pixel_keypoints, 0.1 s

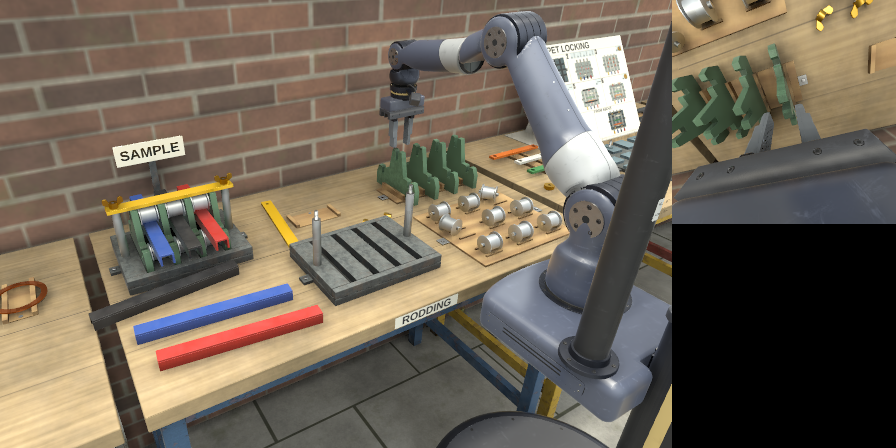R 172 -224 1362, 0 87 49, -86 25 -44, 34. Base. Camera 633, 0 -87 -50

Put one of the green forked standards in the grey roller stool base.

R564319503569381503553387503 B500500500
